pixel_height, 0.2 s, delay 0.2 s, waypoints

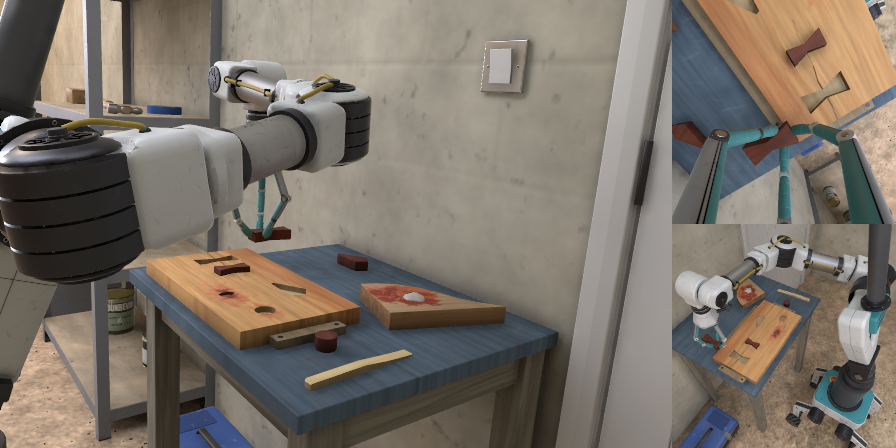R -138 276 1137, 1 100 0, -89 0 46, 24, tips 0 -17 199, 16 9 199, -17 11 199. Camera 350, 1 22 98, 100 -6 0

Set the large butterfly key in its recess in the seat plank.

R208240068499492500485t500516494i481490492m521486491
